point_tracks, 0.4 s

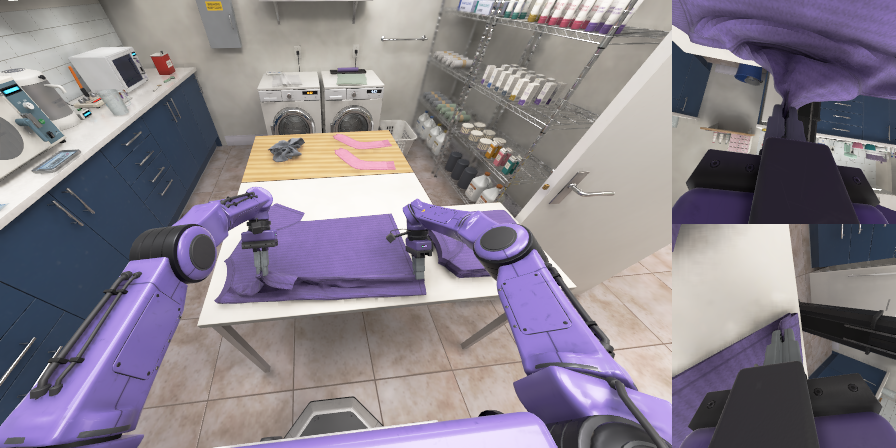R 278 171 751, 7 99 10, 7 9 -99, 4. L -221 143 673, 7 100 0, 100 -7 7, 6. Base. Camera 1526, 0 -68 -73
0: (416.6, 238.6, 0.739)
1: (416.3, 272.8, 0.763)
2: (419.4, 275.1, 0.739)
10: (258.6, 230.7, 0.673)
11: (265.9, 270.2, 0.674)
12: (257.0, 270.9, 0.672)
base: (0.000, 0.000, 0.000)

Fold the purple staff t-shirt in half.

0: (420.0, 239.7, 0.716)
1: (418.2, 273.7, 0.748)
2: (421.1, 276.2, 0.728)
10: (253.5, 230.6, 0.627)
11: (262.4, 272.0, 0.639)
12: (252.7, 272.8, 0.637)
